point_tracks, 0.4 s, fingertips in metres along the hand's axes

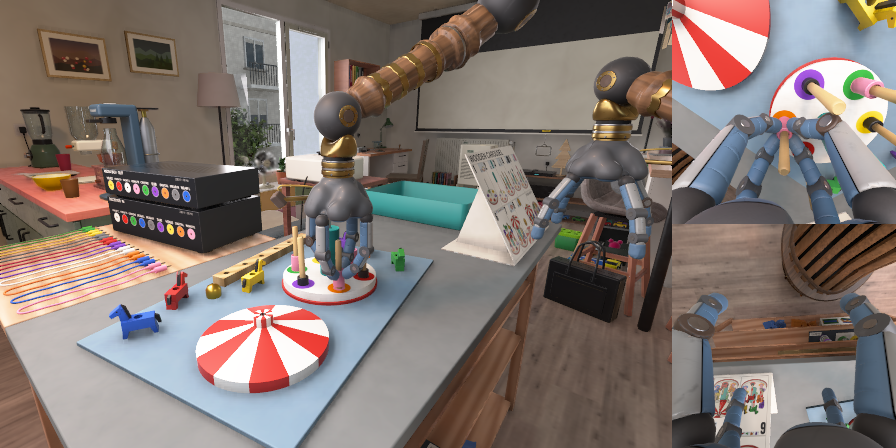R 518 14 715, 1 96 28, -100 1 -3, 195, tips 0 -110 179, 109 0 179, 0 109 179, -109 0 179. L 5 86 684, 1 96 28, -87 -13 47, 18, tips 0 19 178, 18 0 178, 0 -18 178, -19 1 178. Base. Camera 346, 0 -96 -28
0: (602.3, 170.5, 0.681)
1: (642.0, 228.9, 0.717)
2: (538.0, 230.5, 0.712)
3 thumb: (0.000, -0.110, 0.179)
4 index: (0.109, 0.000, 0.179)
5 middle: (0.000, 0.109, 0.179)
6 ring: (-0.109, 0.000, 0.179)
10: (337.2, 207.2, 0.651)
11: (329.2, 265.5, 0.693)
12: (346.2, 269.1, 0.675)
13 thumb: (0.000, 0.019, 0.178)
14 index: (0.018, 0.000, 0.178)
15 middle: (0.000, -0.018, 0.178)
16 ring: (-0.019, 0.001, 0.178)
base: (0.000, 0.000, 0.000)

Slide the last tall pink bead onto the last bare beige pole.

0: (602.4, 170.5, 0.681)
1: (642.1, 228.9, 0.717)
2: (538.1, 230.6, 0.712)
10: (337.3, 209.8, 0.652)
11: (332.4, 268.6, 0.691)
12: (342.9, 270.9, 0.680)
13 thumb: (0.000, 0.011, 0.174)
14 index: (0.004, 0.000, 0.171)
15 middle: (0.000, -0.006, 0.171)
16 ring: (-0.005, 0.000, 0.170)
